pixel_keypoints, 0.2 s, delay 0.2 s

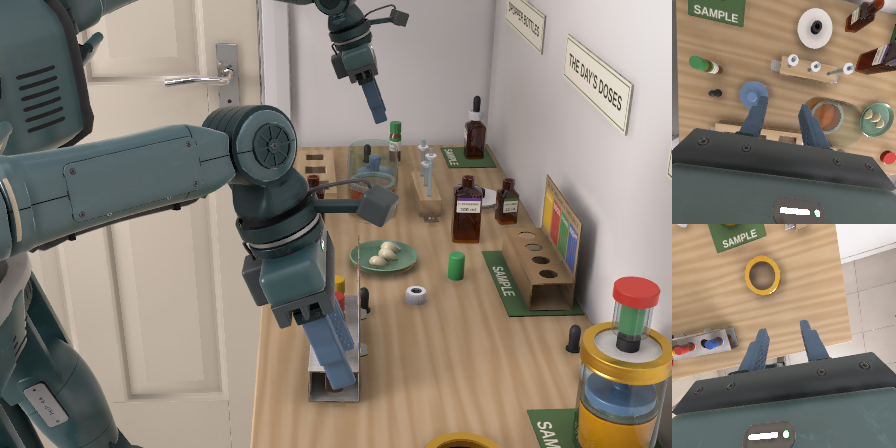R 3 115 765, 35 85 39, 0 42 -91, 44. L 72 -191 1474, 35 86 38, -1 41 -91, 44. Base. Camera 589, 0 -91 -42

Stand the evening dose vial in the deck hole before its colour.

R452522500 L525214563548314562546300560 B500500500
